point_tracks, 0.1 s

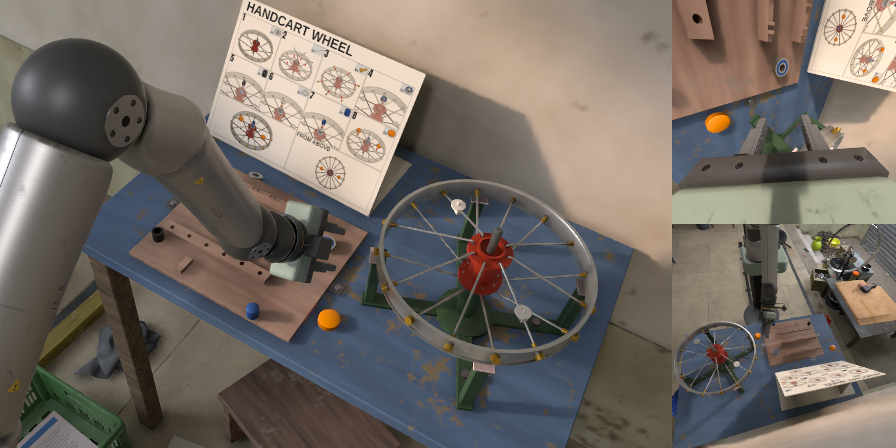R -6 39 1058, 49 13 86, 25 -97 0, 48. Camera 916, 9 -66 -75
0: (289.3, 239.1, 0.954)
1: (325.6, 268.2, 1.058)
2: (336.3, 226.7, 1.058)

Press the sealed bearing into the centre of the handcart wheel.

0: (297.1, 217.4, 0.977)
1: (326.5, 258.6, 1.075)
2: (326.9, 218.3, 1.094)
